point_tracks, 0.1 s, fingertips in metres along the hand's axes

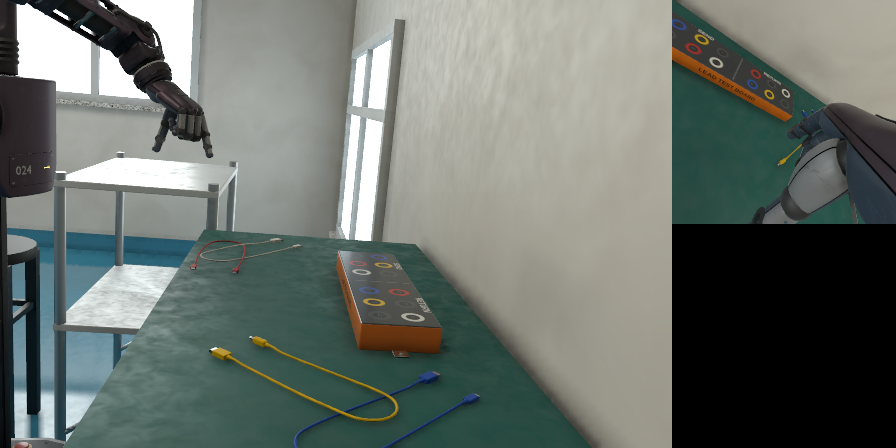R -265 -129 1048, -9 98 20, 97 13 -21, 61, tips 13 -11 103, 13 89 104, 5 37 63, -9 34 56, -18 33 50. Base. Camera 376, 9 -98 -20
0: (184.7, 77.7, 1.024)
1: (160.9, 146.3, 1.056)
2: (203.6, 151.0, 1.039)
3 thumb: (0.013, -0.011, 0.103)
4 index: (0.013, 0.089, 0.104)
5 middle: (0.005, 0.037, 0.063)
6 ring: (-0.009, 0.034, 0.056)
7 little: (-0.018, 0.033, 0.050)
base: (0.000, 0.000, 0.000)

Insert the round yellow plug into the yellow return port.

0: (185.7, 78.5, 1.023)
1: (161.9, 147.1, 1.055)
2: (204.6, 151.9, 1.038)
3 thumb: (0.013, -0.010, 0.103)
5 middle: (0.005, 0.037, 0.062)
7 little: (-0.017, 0.033, 0.050)
base: (0.028, -0.018, 0.050)
